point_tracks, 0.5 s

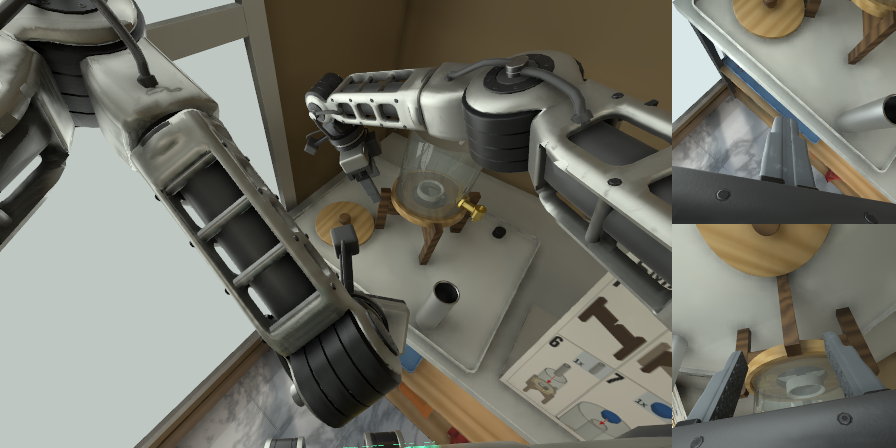R 84 -87 594, 46 58 67, 4 -77 63, 70. L 30 108 397, 11 7 99, 98 14 -12, 0. Base. Head -3 52. Camera 1333, 0 -62 -78
0: (350.2, 139.7, 0.513)
1: (374.7, 197.8, 0.566)
2: (372.8, 169.4, 0.623)
10: (351.1, 321.8, 0.278)
11: (362.2, 299.0, 0.396)
12: (348.6, 296.5, 0.398)
base: (0.000, 0.000, 0.000)
head: (-0.051, 0.899)

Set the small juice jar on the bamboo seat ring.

0: (354.1, 145.6, 0.527)
1: (376.7, 197.7, 0.588)
2: (375.4, 177.2, 0.629)
10: (351.2, 322.0, 0.278)
11: (362.4, 299.1, 0.396)
12: (348.6, 296.6, 0.398)
head: (-0.050, 0.896)
